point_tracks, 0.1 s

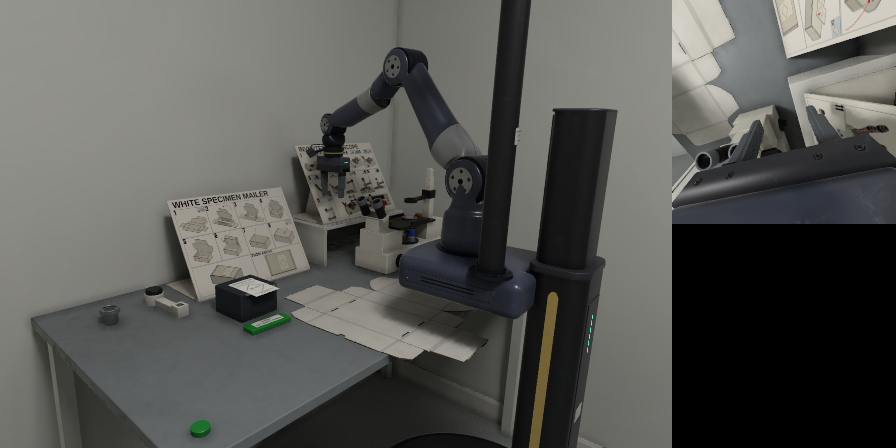R -11 -103 1551, -1 97 23, -73 -17 66, 64. Base. Camera 1265, 2 -97 -22
0: (332.3, 155.8, 1.523)
1: (341.1, 193.6, 1.523)
2: (322.8, 190.6, 1.578)
base: (0.000, 0.000, 0.000)

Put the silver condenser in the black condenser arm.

0: (332.3, 155.9, 1.524)
1: (341.1, 193.7, 1.524)
2: (322.8, 190.6, 1.579)
base: (-0.001, 0.001, 0.000)
